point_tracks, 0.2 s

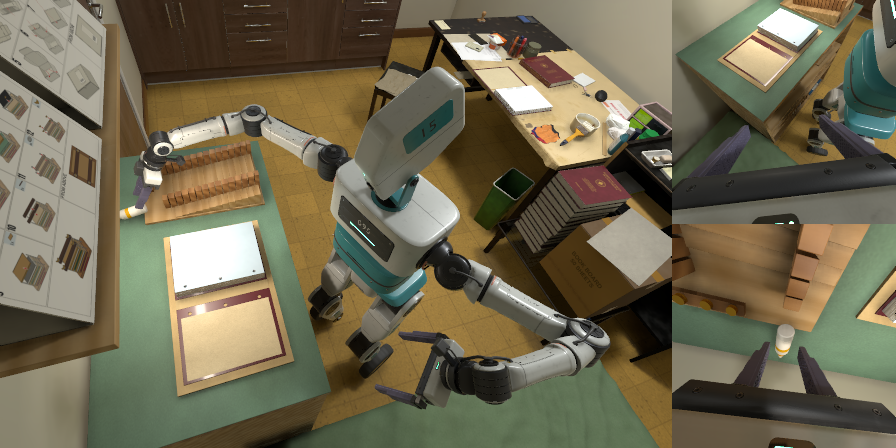R -690 -88 1295, -56 63 53, 39 77 -50, 52. L 138 331 890, -57 16 80, 48 -73 48, 128. Base. Camera 1151, 12 -58 -80
0: (147.4, 173.7, 1.231)
1: (136.3, 190.5, 1.313)
2: (138.9, 205.6, 1.277)
10: (431.7, 368.6, 0.794)
11: (404.5, 333.6, 0.926)
12: (379.7, 390.0, 0.855)
base: (0.000, 0.000, 0.000)

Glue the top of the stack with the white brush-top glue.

0: (146.3, 176.4, 1.236)
1: (135.4, 192.8, 1.319)
2: (137.7, 207.9, 1.283)
10: (431.7, 368.7, 0.794)
11: (404.5, 333.7, 0.926)
12: (379.7, 390.1, 0.855)
